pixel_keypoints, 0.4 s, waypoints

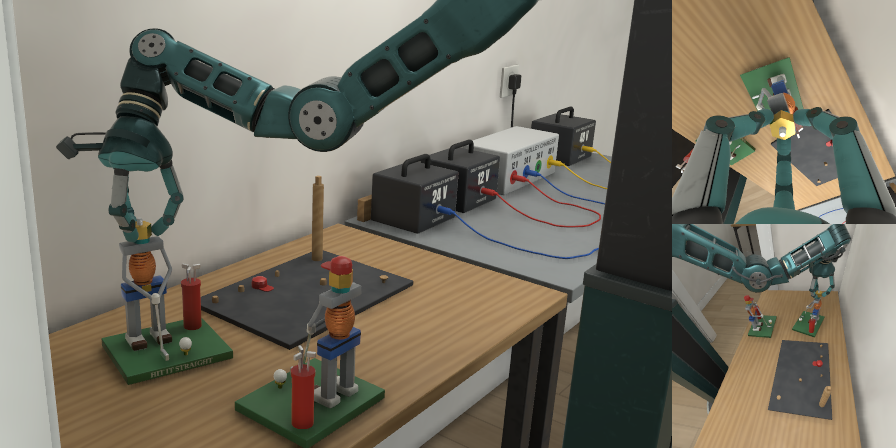R -282 3 1173, -2 94 34, 30 -32 90, 29, tips 0 -23 152, 19 11 152, -20 11 152. Camera 606, 2 -94 -34

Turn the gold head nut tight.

R300381500300507507309497493t500508497i490495496m508495496
